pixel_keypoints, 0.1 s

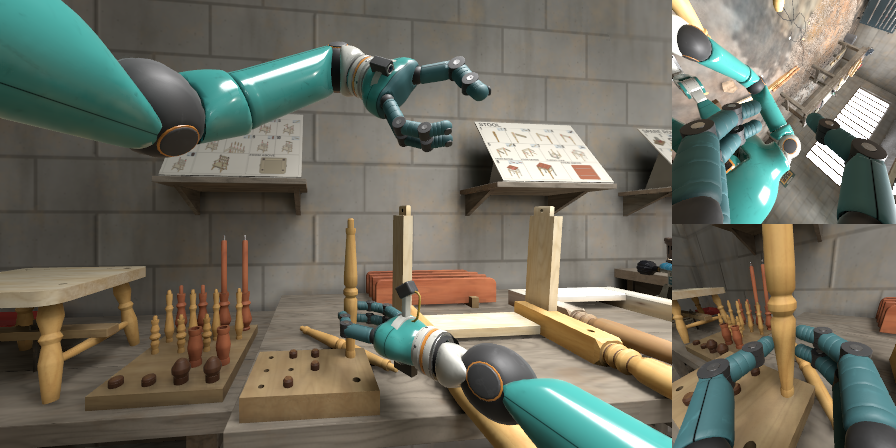R 31 165 449, -59 0 81, 81 0 59, 20, tips 0 -18 145, 12 19 146, -12 18 146. L 150 -137 304, 62 57 -54, 66 -75 -3, 48, tips 0 33 145, 12 -32 146, -12 -32 146. Base. Head 7 0. Camera 959, 0 -100 0

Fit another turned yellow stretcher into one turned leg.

R570665500510631510521626491t500508497i500494498m500493498 Lt500500500i500500500m500499500 B500500500 E499500
